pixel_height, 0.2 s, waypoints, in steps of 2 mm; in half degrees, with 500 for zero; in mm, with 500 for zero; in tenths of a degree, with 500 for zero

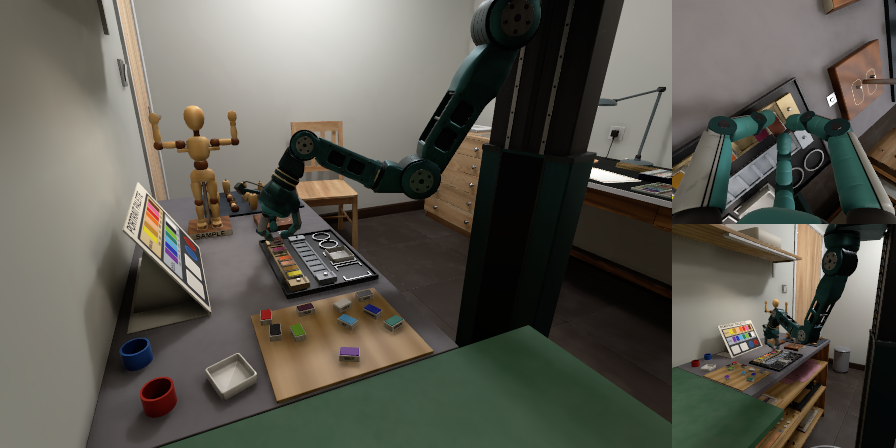R -156 356 846, -20 89 40, 58 -23 78, 20, tips 0 -21 152, 10 6 149, -18 11 152. Base. Camera 1215, 0 37 93, 100 1 0

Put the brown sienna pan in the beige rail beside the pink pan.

R275234424501507500484t500508497i498499499m509495496 B500500500
